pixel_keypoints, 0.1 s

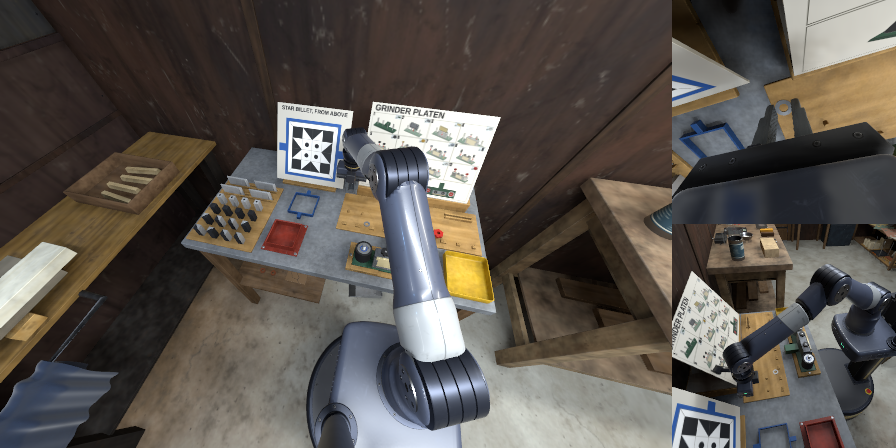R 61 -137 894, 0 59 81, 97 19 -14, 22. Base. Camera 703, 0 -59 -81

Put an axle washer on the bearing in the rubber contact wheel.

R517406458511443461518445463 B500500500
